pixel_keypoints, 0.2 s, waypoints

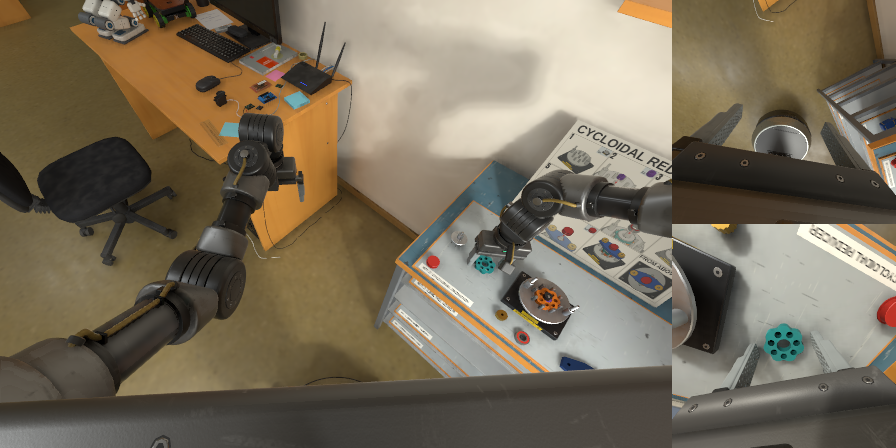R 404 104 823, 0 55 83, -99 -11 8, 72. L -149 -69 790, 0 55 83, 100 -4 3, 110. Base. Camera 769, 0 -55 -83

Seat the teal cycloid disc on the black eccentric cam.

R669522500660558501637554499 L433409500
